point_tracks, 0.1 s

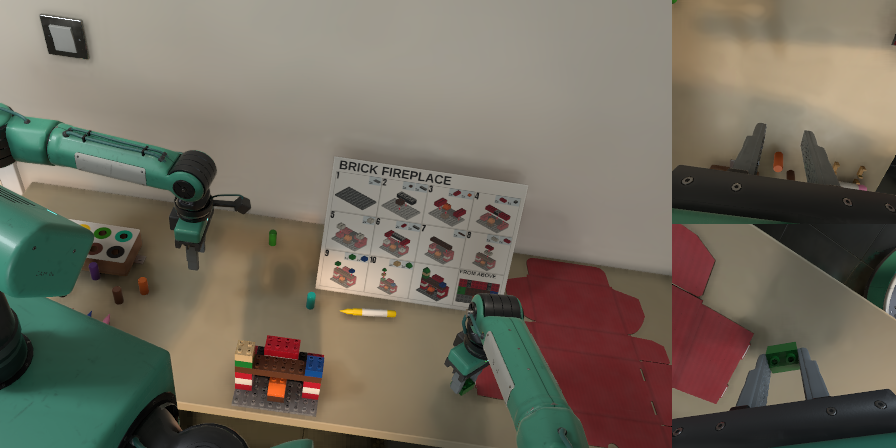R 247 304 1126, -10 72 69, -82 33 -47, 30. L -282 64 1182, -12 72 68, -9 68 -73, 39. Base. Camera 1012, 11 -72 -68
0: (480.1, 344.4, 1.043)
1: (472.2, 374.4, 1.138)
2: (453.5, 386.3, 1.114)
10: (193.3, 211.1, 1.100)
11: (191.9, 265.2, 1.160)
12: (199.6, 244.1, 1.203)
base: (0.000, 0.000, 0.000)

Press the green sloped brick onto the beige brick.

0: (473.1, 336.4, 1.027)
1: (464.3, 369.7, 1.117)
2: (447.2, 377.0, 1.101)
10: (193.1, 211.0, 1.100)
11: (191.7, 265.2, 1.160)
12: (199.4, 244.1, 1.203)
